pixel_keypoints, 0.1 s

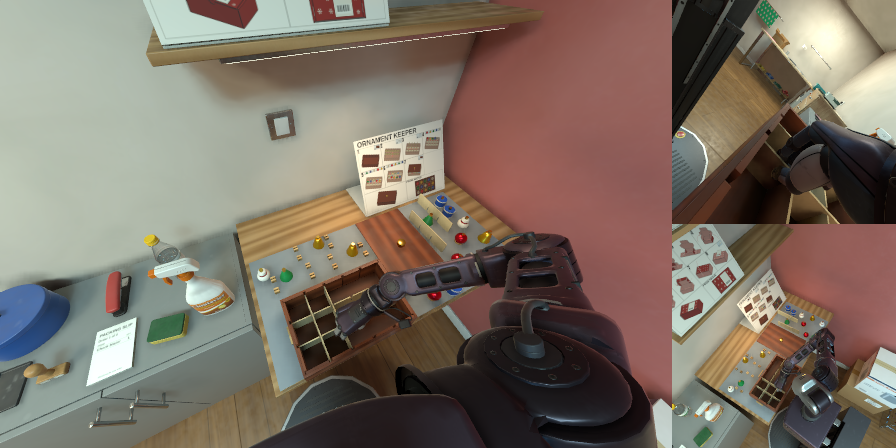R 24 290 597, -22 66 72, -85 24 -48, 0, tips 13 34 103, 20 44 105, 5 43 106, -9 36 47, -17 32 45. Base. Head -20 50. Camera 704, 0 -64 -77

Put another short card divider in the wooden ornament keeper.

R521637500t500498500i500502500m500502500r500500500l501500500 B500500500
